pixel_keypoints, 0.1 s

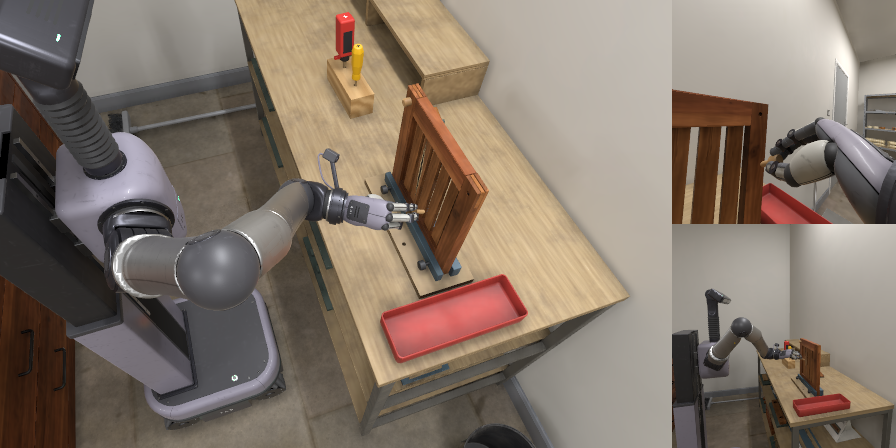R 130 -25 776, 84 2 54, 51 29 -81, 8, tips 13 28 104, 20 46 105, 6 50 106, -8 35 48. Base. Camera 877, 1 -55 -84

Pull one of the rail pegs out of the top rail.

R526457533559481552567486565t501508498i499498499m499492497r500501499 B500500500
